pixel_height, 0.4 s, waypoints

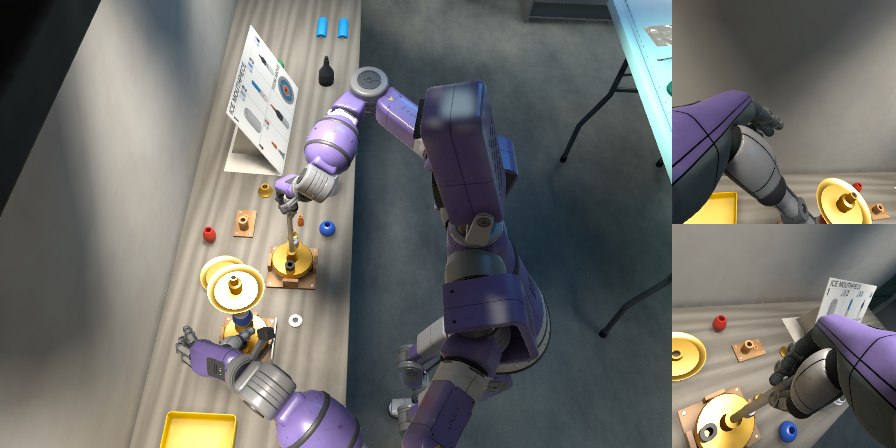R -99 1245 956, 0 100 -2, -56 1 83, 5, tips 16 34 124, 24 53 125, 6 55 125, -10 42 56. L -200 1046 514, -3 64 76, 100 0 4, 96, tips 15 12 123, 21 -106 124, 4 -106 125, -13 -107 122. Base. Camera 1522, 1 81 59, 100 -2 0

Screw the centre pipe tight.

R289209277500589499495t501514496i498495498m500491496r500500500 L217332475500500500500
